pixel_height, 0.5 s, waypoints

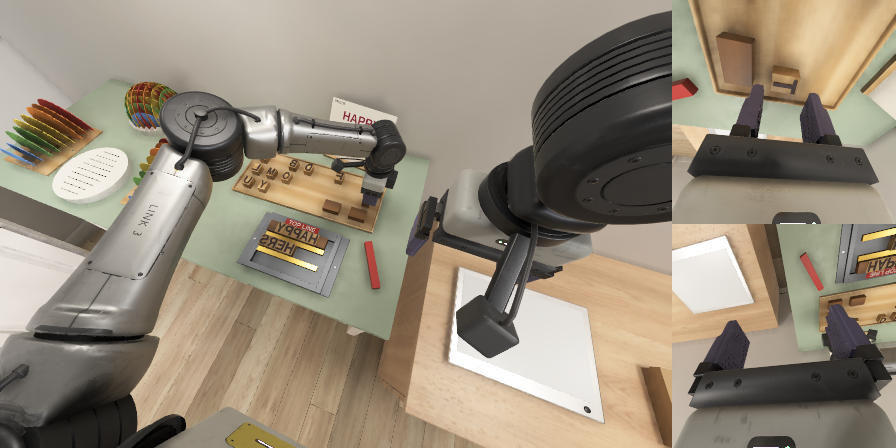R 146 249 94, 0 100 0, -93 0 36, 94. L 101 510 370, -1 100 0, 33 0 95, 45. Camera 568, 0 88 47, 100 0 0

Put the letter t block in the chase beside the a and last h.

R458252318 L370198030500499499480
